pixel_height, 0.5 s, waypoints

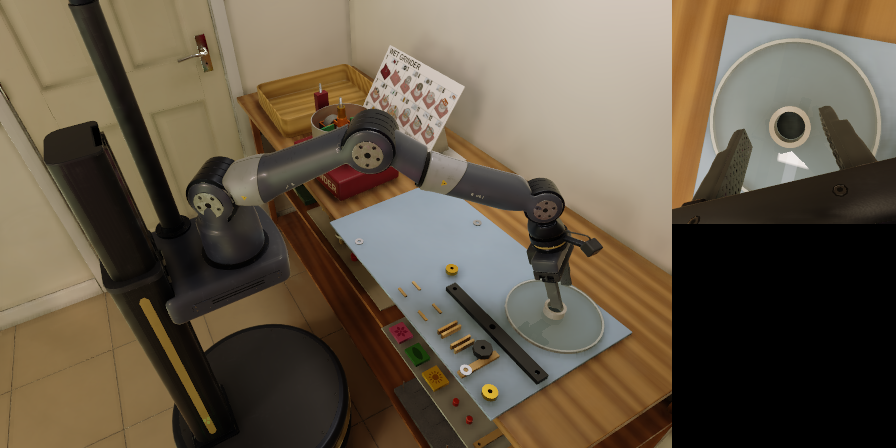R 416 755 631, 31 93 -21, -56 0 -83, 62. Base. Camera 841, -5 65 76, 100 7 0

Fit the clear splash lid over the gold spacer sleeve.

R554305036500500500500 B500500500
